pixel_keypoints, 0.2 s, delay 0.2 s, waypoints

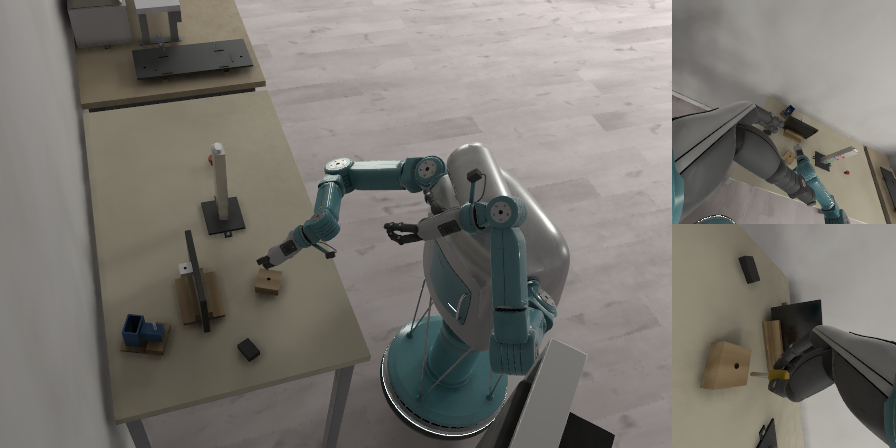R -196 104 1837, -50 21 84, -72 44 -54, 13, tips 15 31 124, 22 59 126, 4 58 125. L 159 -29 1379, -49 -35 80, 72 -68 15, 96, tips 15 12 123, 21 -106 124, 4 -106 125. Base. Camera 1596, 9 -64 -76

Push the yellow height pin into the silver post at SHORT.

R447516516433534512427537515t501513496i499490497m499496499 L605508500 B500500500
